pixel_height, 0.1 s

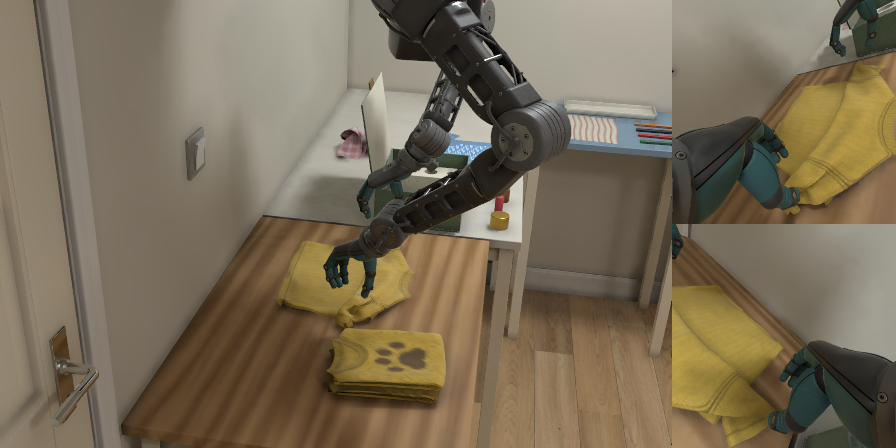R 125 885 1881, -5 100 1, -100 -5 -3, 46, tips 15 17 124, 21 77 125, 4 77 125, -12 78 121. L 53 884 1522, -3 100 4, 70 5 -71, 45, tips 15 -17 124, 21 -77 125, 4 -77 125, -13 -77 121. Base. Camera 965, 1 44 90, 100 -2 0

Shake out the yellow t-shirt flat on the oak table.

R383211092500490499501t500500500i500501499m500500500r500499500 L359278092498498498499t500500500i500499500m500500500r500501501
